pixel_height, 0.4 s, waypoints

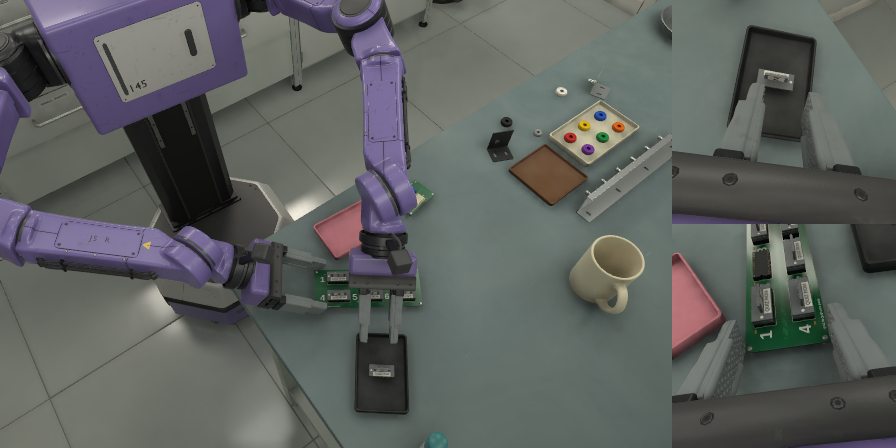R -32 746 360, 87 50 3, 3 0 -100, 69. L 64 706 264, -3 69 -73, -100 0 4, 33. Camera 767, 0 84 54, 100 0 0

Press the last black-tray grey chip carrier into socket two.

R316284022500500500496 L383337061499500500500
